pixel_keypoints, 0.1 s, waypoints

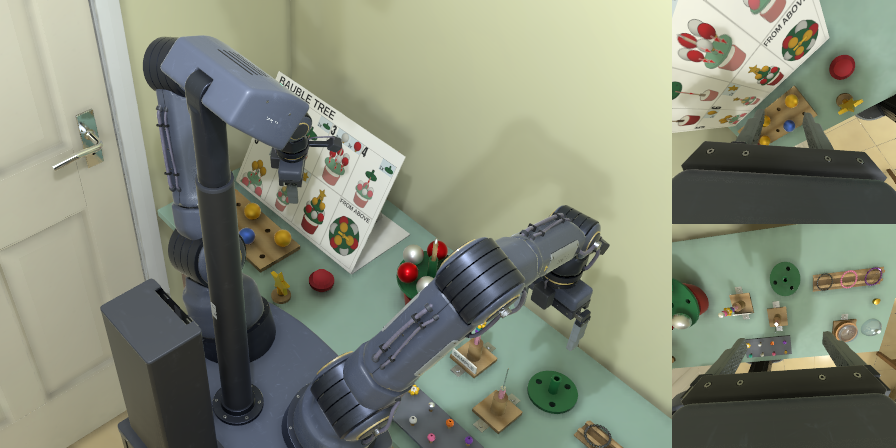R 369 171 1569, -2 71 70, 64 55 -54, 110. L -88 -81 1921, 1 55 83, -9 83 -55, 55. Base. Camera 1497, 2 -71 -70

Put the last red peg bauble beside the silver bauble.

R721575500 L433379515433453513439412514 B500500500
